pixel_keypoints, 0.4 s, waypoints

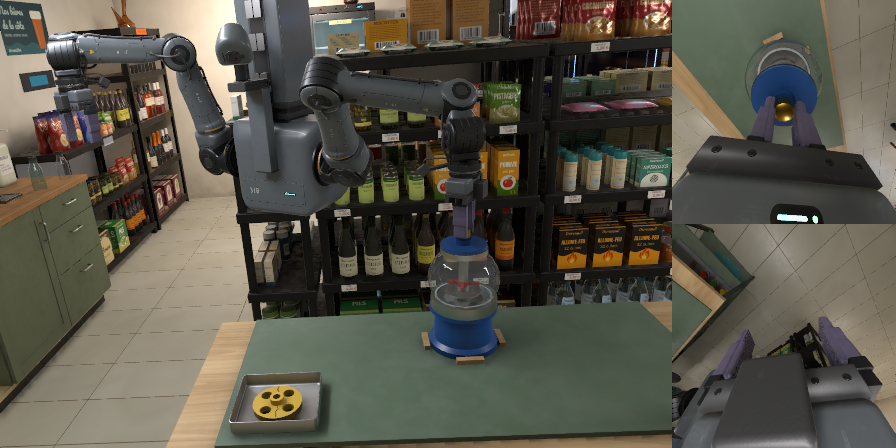R -672 -231 1395, 7 94 34, -85 -12 51, 94. L 280 12 1144, 8 94 34, 56 -32 76, 27. Base. Camera 716, -7 -94 -34

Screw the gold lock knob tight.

R238301500 L626429500633502502619513499 B500500500
